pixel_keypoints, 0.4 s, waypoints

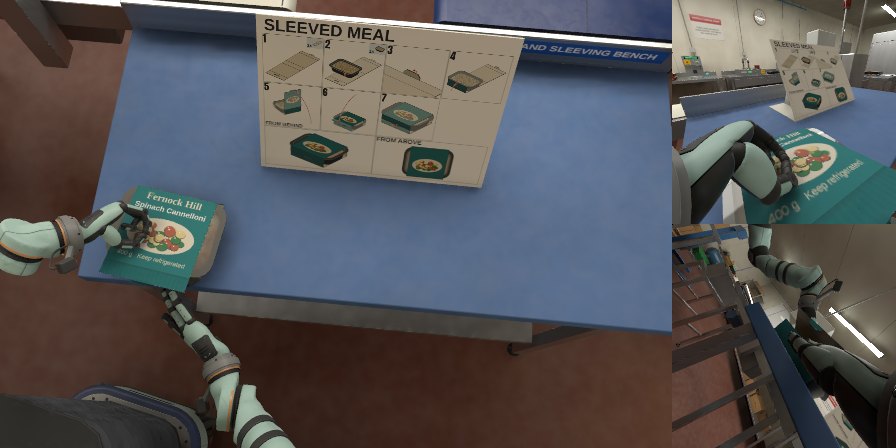R -252 160 1102, -13 -50 86, -55 -68 -48, 26, tips 47 87 63, 23 120 81, 4 131 80. L -325 19 1033, 67 40 62, -36 91 -20, 0, tips 15 -33 90, 16 -43 91, 6 -37 57. Base. Camera 1963, 1 -29 -96

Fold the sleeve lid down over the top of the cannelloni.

R359694500372638500356616500t500500500i500500500m499499504 L258470509316530505321514506t500498500i501501499m500500500
